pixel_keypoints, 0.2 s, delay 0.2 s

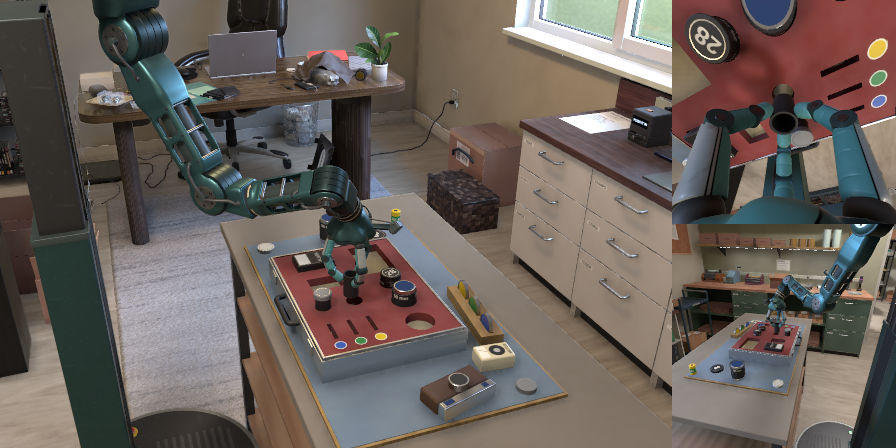R 32 110 1463, 1 89 45, -60 37 -71, 29, tips 0 -23 152, 20 11 152, -20 11 152. Base. Camera 885, -1 -89 -45

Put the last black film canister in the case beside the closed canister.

R515501501520571498510582505t500505498i493496497m507496497 B500500500
